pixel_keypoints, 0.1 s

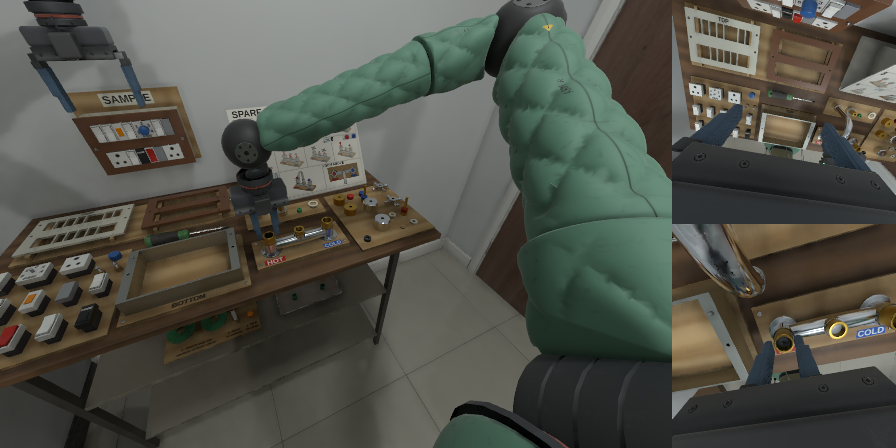R -162 17 580, 0 78 62, 91 -25 32, 29. L -471 -248 499, 0 78 62, 92 -24 31, 110. Base. Head -23 38. Camera 1294, 0 -78 -62

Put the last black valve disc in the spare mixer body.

R421438489419509489442500493 L230205500307314500230322500 B500500500
